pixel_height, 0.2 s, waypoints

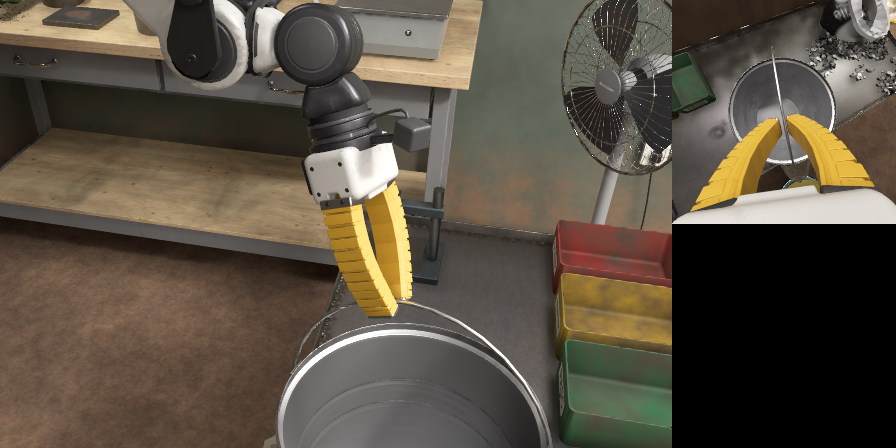R 58 467 524, 27 89 -37, -51 -20 -84, 9. Camera 835, 1 57 82, 100 -1 0

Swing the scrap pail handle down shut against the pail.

R392303367500499501501
